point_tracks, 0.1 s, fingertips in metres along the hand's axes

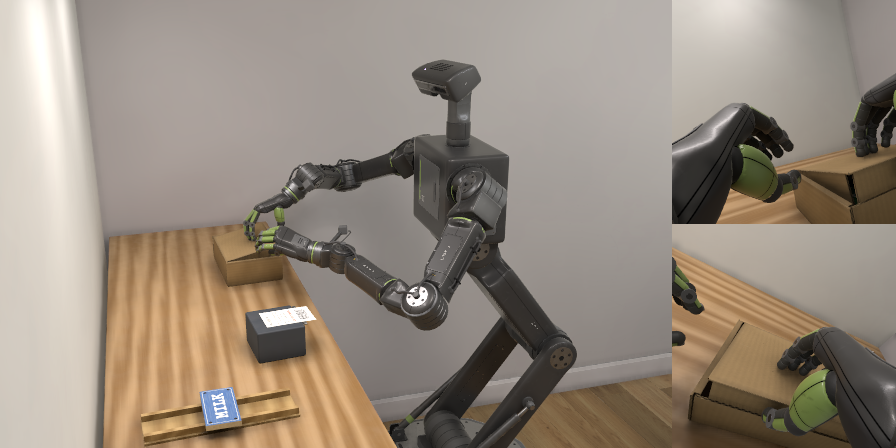R -206 40 2191, -17 98 4, -96 -16 -24, 52, tips 14 12 125, 21 74 125, 5 83 125, -12 83 121, -27 76 109. L -182 60 2061, -72 28 64, 61 69 39, 23, tips 15 -27 125, 21 -65 126, 4 -66 125, -12 -66 122, -27 -68 109. Base. Camera 840, -2 -95 -32
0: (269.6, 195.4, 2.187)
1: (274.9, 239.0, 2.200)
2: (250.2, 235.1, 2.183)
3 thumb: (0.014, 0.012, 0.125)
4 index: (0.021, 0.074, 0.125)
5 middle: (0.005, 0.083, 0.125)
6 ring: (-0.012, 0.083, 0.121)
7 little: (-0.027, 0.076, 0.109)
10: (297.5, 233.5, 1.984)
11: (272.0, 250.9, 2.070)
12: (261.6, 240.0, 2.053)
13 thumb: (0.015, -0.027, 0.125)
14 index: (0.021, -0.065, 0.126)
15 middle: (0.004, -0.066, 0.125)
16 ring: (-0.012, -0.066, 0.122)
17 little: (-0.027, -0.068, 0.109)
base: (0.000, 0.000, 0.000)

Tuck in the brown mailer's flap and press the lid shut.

0: (263.9, 199.8, 2.186)
1: (273.2, 241.9, 2.202)
2: (253.3, 241.9, 2.191)
3 thumb: (0.016, 0.019, 0.124)
4 index: (0.021, 0.073, 0.125)
5 middle: (0.004, 0.077, 0.125)
6 ring: (-0.013, 0.081, 0.121)
10: (294.4, 229.5, 1.969)
11: (268.8, 247.2, 2.054)
12: (258.4, 236.3, 2.038)
13 thumb: (0.015, -0.028, 0.124)
14 index: (0.021, -0.066, 0.126)
17 little: (-0.028, -0.068, 0.109)
